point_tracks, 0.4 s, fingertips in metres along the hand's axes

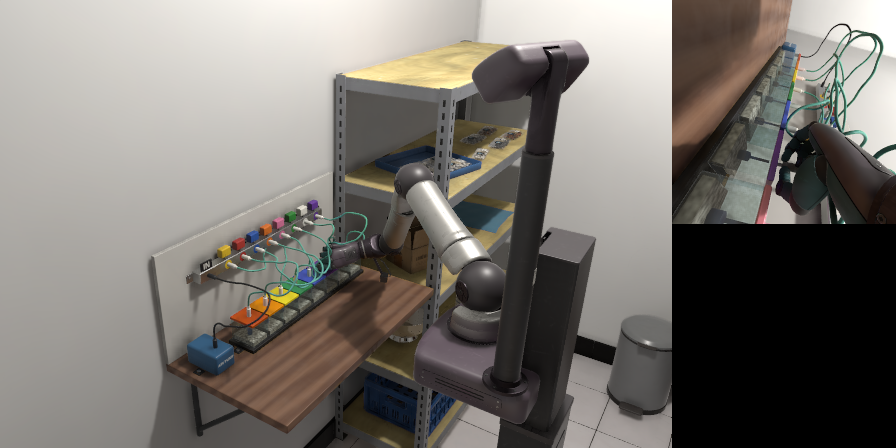R -51 125 1915, -76 15 64, -61 19 -77, 0, tips 15 36 107, 18 57 110, 7 45 63, -11 43 56, -22 41 51. Base. Camera 1854, 0 -91 -41
0: (348.1, 258.4, 1.839)
1: (320.8, 261.9, 1.923)
2: (316.8, 263.5, 1.907)
3 thumb: (0.015, 0.036, 0.107)
4 index: (0.018, 0.057, 0.110)
5 middle: (0.007, 0.045, 0.063)
6 ring: (-0.011, 0.043, 0.056)
7 little: (-0.022, 0.041, 0.051)
base: (0.000, 0.000, 0.000)

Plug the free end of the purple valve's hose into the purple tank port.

0: (349.4, 262.8, 1.845)
1: (322.4, 266.5, 1.929)
2: (318.4, 268.1, 1.914)
3 thumb: (0.021, 0.058, 0.093)
4 index: (0.024, 0.034, 0.095)
5 middle: (0.007, 0.044, 0.063)
6 ring: (-0.010, 0.042, 0.056)
7 little: (-0.021, 0.041, 0.052)
